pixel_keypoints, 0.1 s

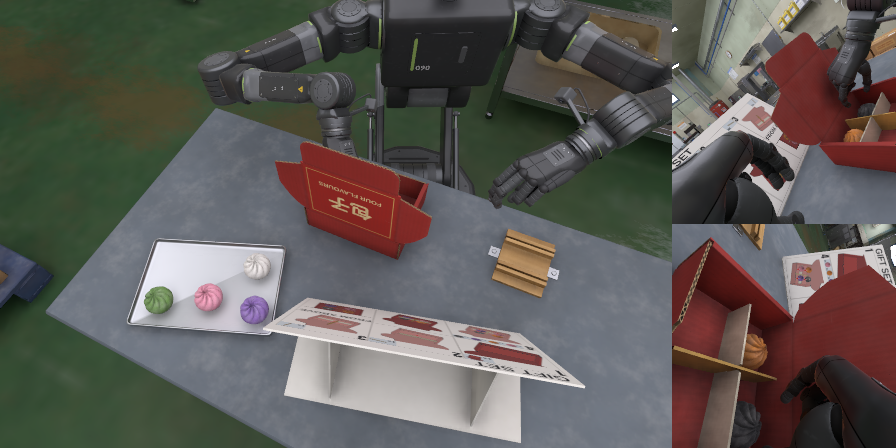R 3 -54 940, -32 69 66, 56 69 -46, 32, tips 16 14 125, 15 77 125, 6 45 63, -11 42 56, -22 42 52. L 315 -49 824, -34 63 70, 85 -12 51, 31, tips 15 -24 124, 23 -69 125, 6 -70 125, -10 -40 66, -22 -39 59. Base. Camera 857, -5 -52 -85

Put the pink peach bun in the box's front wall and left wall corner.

R510368481484421489498450483t500494500i500507500m500499506r500499506l501498505 L711388500t500500500i500499500m500500500r500500500l500500500 B500500500
